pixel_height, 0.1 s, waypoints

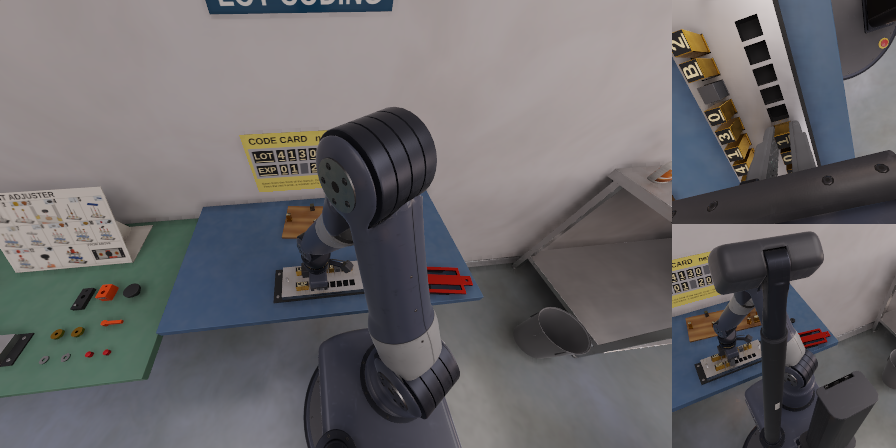R -51 667 308, 0 100 0, 11 0 -99, 15. Base. Head -6 50. Camera 713, 0 77 64, 100 0 0

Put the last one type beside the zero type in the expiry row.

R319282046499500500485 B500499500 E498500
